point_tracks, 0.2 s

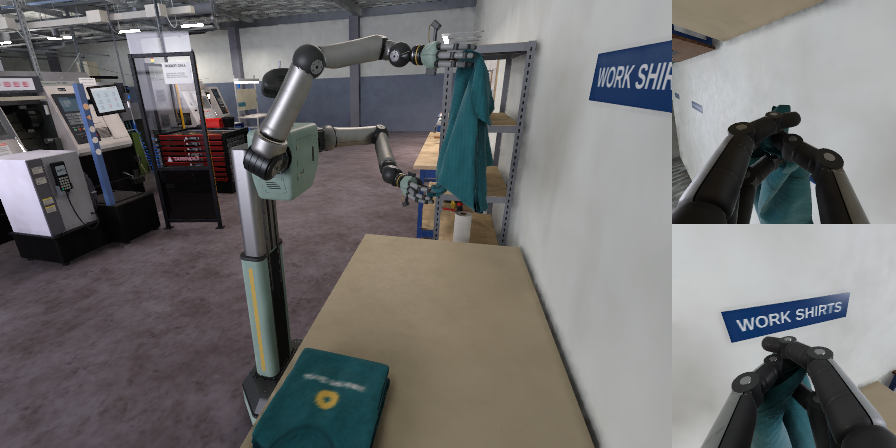R 396 -496 1052, 80 27 -54, -61 31 -73, 0, tips 0 8 140, 23 -14 139, 0 19 152, -23 -13 139. L 356 -104 1327, 54 44 -72, 84 -22 49, 0, tips 0 -6 139, 23 8 140, 0 -19 150, -23 8 140. Base. Camera 822, -3 -93 -36
0: (430.9, 54.4, 1.117)
1: (470.2, 55.1, 1.059)
2: (468.0, 54.9, 1.044)
3: (0.000, 0.008, 0.140)
4: (0.023, -0.014, 0.139)
5: (0.000, 0.019, 0.152)
6: (-0.023, -0.013, 0.139)
10: (408.4, 183.5, 1.413)
11: (432.3, 194.7, 1.332)
12: (428.5, 195.7, 1.322)
13: (0.000, -0.006, 0.139)
14: (0.023, 0.008, 0.140)
15: (0.000, -0.019, 0.150)
16: (-0.023, 0.008, 0.140)
base: (0.000, 0.000, 0.000)

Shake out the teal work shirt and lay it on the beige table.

0: (430.9, 54.3, 1.116)
1: (470.2, 55.0, 1.058)
2: (468.0, 54.8, 1.044)
3: (0.000, 0.025, 0.126)
4: (0.023, -0.013, 0.139)
5: (0.000, -0.016, 0.137)
6: (-0.023, -0.014, 0.139)
10: (408.3, 183.5, 1.413)
11: (436.0, 193.8, 1.342)
12: (424.5, 196.7, 1.312)
13: (0.000, 0.040, 0.147)
14: (0.023, -0.037, 0.149)
15: (0.000, -0.037, 0.148)
16: (-0.023, -0.040, 0.148)
